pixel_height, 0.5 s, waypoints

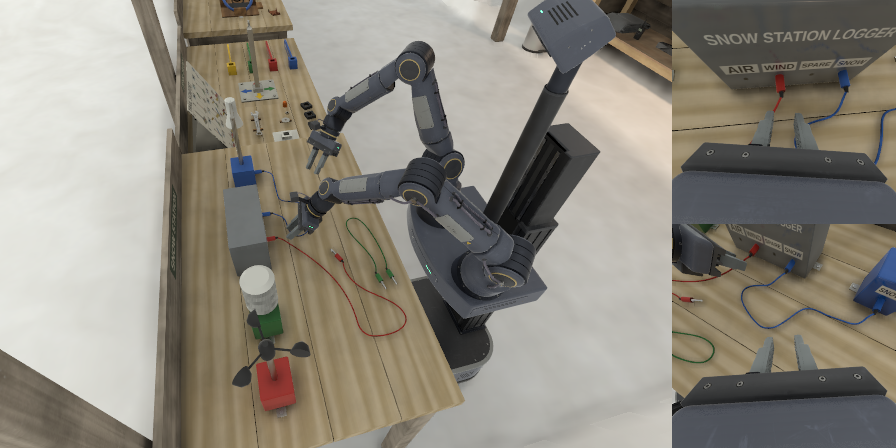R -54 884 1016, -40 78 -47, -76 0 65, 29. L -120 948 777, -61 79 -6, -9 0 100, 29. Base. Camera 1010, 2 76 65, 100 -3 0

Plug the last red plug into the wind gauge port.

R312167126500500500500 L322236087500569500500 B500500500
